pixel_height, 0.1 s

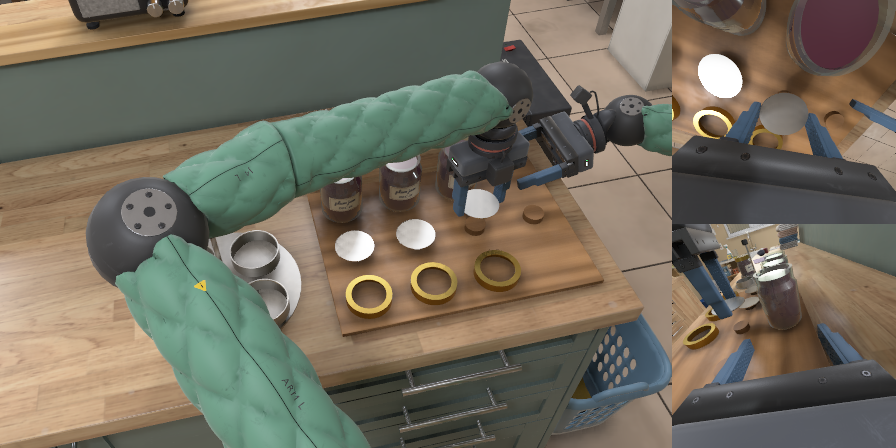R 279 764 801, -95 25 -20, -21 0 98, 90. L 198 734 685, 0 100 0, 93 0 37, 63. Camera 811, -3 75 66, 100 5 0

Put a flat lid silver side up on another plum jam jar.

R513162047 L480171129500492500496
